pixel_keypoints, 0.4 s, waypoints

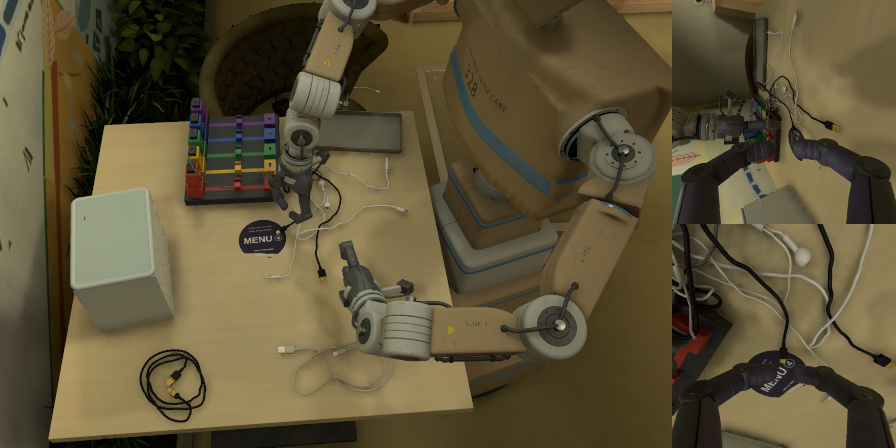R -101 -22 1325, -17 67 73, 64 63 -43, 12, tips 0 -14 130, 0 14 130. L 16 68 1166, -24 -43 87, 12 88 47, 16, tips 0 17 130, 0 -16 130. Base. Camera 1124, 1 -57 -82

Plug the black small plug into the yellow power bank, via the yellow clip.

R459434521450489518456499521t500501500i500499500 L525604500508567501506539499t500500500i500499500 B500500500
